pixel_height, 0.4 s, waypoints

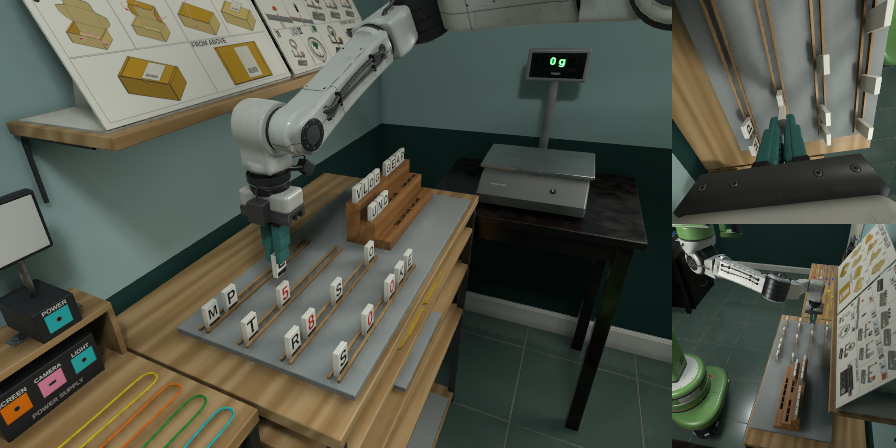R -117 389 652, 0 100 0, 89 0 -46, 9. Base. Camera 520, -2 46 89, 100 4 0

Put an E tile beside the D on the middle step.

R322195183500500500491 B500500500
